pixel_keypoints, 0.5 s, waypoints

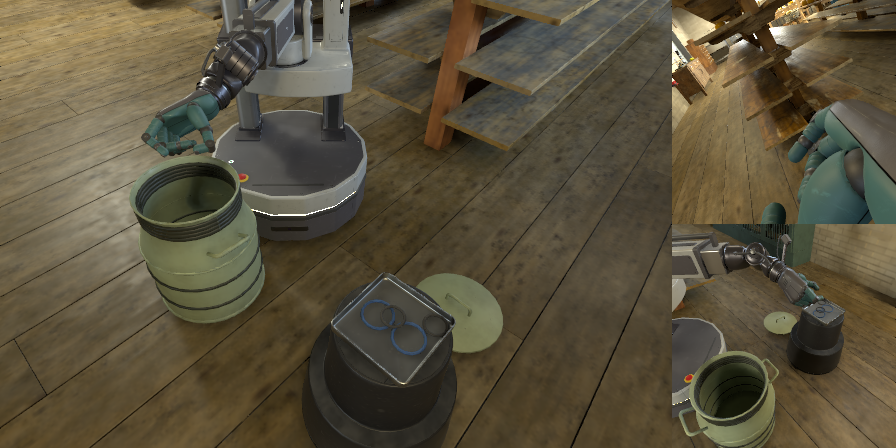R -266 -115 688, 18 93 -31, -98 14 -17, 21, tips 16 20 106, 17 75 105, 6 36 87, -9 32 78, -19 32 71. Camera 1181, 3 -70 -71

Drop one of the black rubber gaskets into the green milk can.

R397372516425461567409467560t501509498i501489500m500500500r500500500l501500500
